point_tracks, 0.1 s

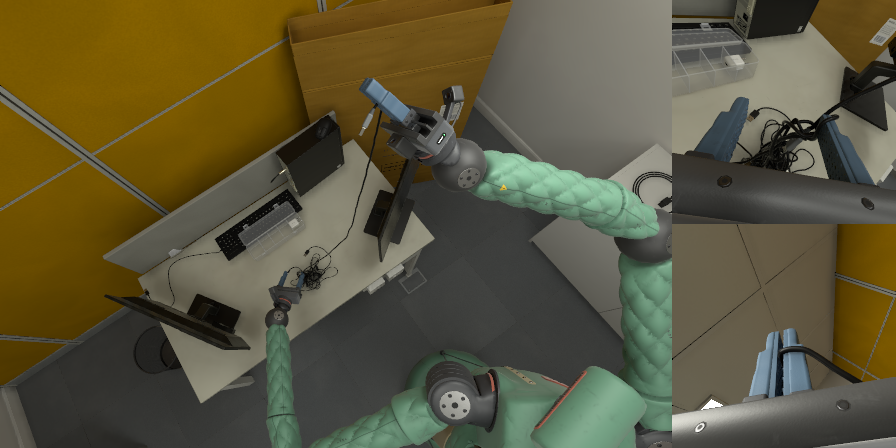R 49 -188 565, -74 -44 -51, -37 -37 85, 3. L -173 210 1653, 23 -72 65, 96 5 -29, 63. Camera 1830, -8 -32 -94
0: (424.1, 135.4, 0.627)
1: (374.1, 88.9, 0.556)
2: (366.9, 87.4, 0.575)
10: (283.4, 299.1, 1.575)
11: (302.2, 275.3, 1.641)
12: (283.4, 273.5, 1.665)

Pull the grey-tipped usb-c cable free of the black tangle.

0: (424.2, 135.5, 0.627)
1: (373.7, 88.9, 0.557)
2: (367.3, 87.7, 0.574)
10: (286.6, 300.9, 1.552)
11: (305.7, 276.4, 1.616)
12: (285.9, 272.3, 1.629)
